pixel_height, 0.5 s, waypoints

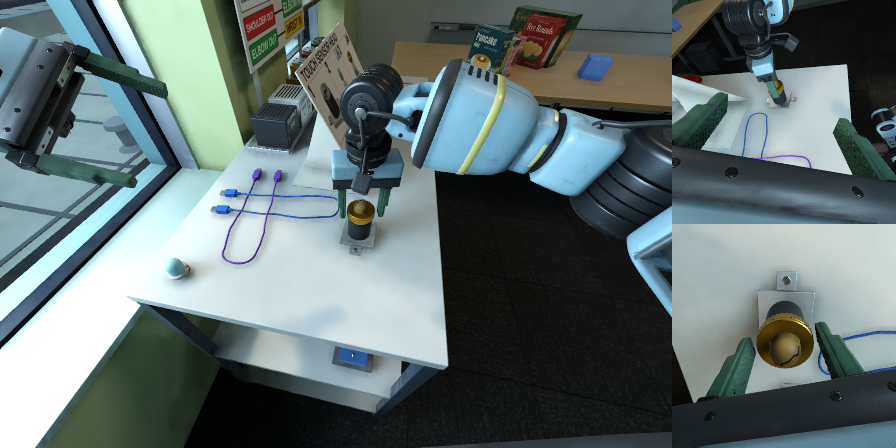R 49 355 351, 1 100 0, -100 1 -6, 63. L -225 150 276, 90 42 8, -12 43 -89, 110. Base. Camera 428, 0 75 66, 100 0 0

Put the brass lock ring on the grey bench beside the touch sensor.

R361209073500509500500 L138130277
